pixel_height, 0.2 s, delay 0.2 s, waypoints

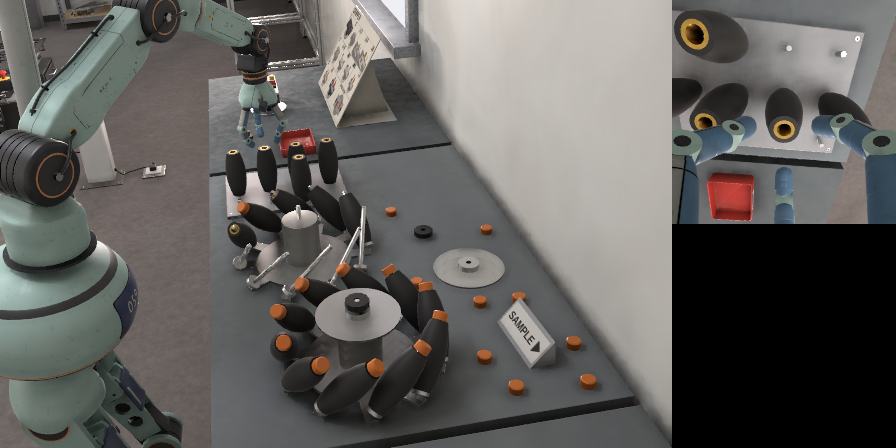R -238 738 1707, 0 100 -1, -96 0 27, 57, tips 0 -36 146, 32 18 146, -32 19 146. Base. Camera 895, -4 51 86, 100 7 0

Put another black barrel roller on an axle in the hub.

R264149125500499499481t500508500i492497500m507496500 B500500500
